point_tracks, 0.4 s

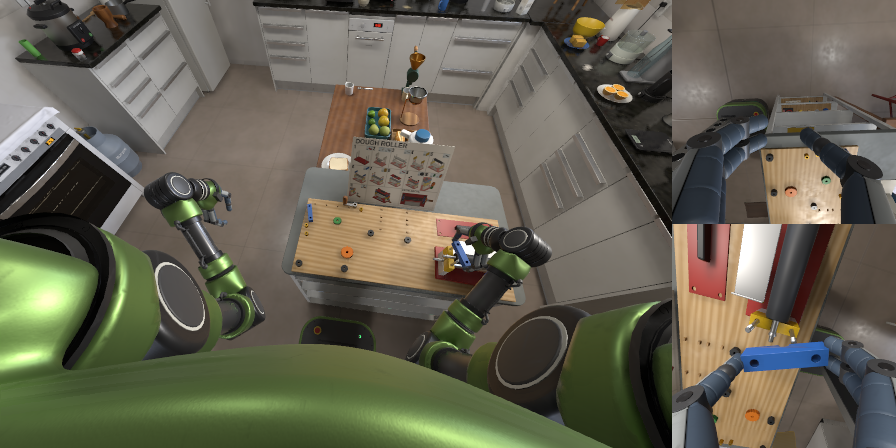R 425 97 753, -1 47 88, 21 87 -46, 85, tips 0 -50 145, 12 51 147, -12 52 147. L -382 -33 769, 0 47 88, 27 -85 45, 35, tips 0 26 145, 12 -26 146, -12 -26 146. Base. Head 8 62. Camera 1825, 0 -47 -88
0: (482.3, 237.1, 0.647)
1: (454.3, 237.8, 0.777)
2: (468.9, 266.6, 0.729)
3: (0.000, -0.050, 0.145)
4: (0.012, 0.051, 0.147)
5: (-0.012, 0.052, 0.147)
10: (206.0, 192.7, 0.664)
11: (227.7, 206.7, 0.782)
12: (219.8, 220.0, 0.757)
13: (0.000, 0.026, 0.145)
14: (0.012, -0.026, 0.146)
15: (-0.012, -0.026, 0.146)
base: (0.000, 0.000, 0.000)
head: (0.133, 1.081)

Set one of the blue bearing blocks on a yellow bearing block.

0: (527.2, 240.1, 0.629)
1: (495.0, 242.0, 0.756)
2: (504.3, 268.1, 0.714)
3: (0.000, -0.039, 0.146)
4: (0.012, 0.040, 0.147)
5: (-0.012, 0.042, 0.147)
10: (206.0, 192.7, 0.663)
11: (227.7, 206.8, 0.782)
12: (219.8, 220.1, 0.757)
